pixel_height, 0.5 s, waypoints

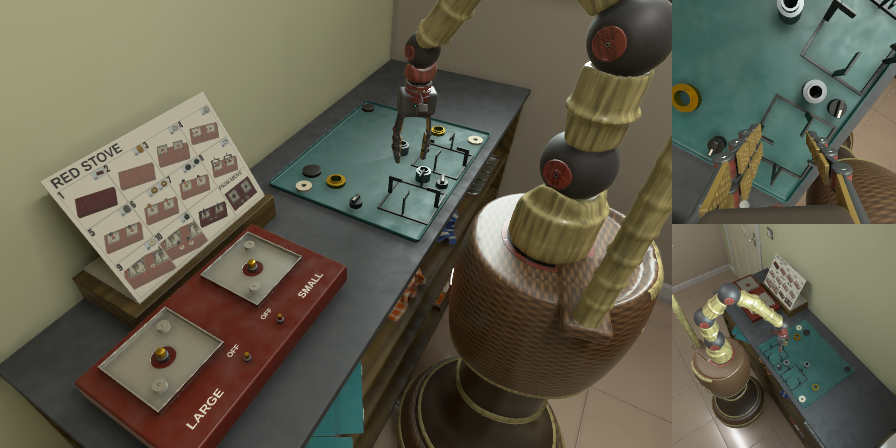R 191 678 1034, -1 100 -1, 100 1 5, 59. Base. Camera 816, -1 67 74, 100 2 0

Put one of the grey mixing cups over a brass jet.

R426148109501491499500 B500500500
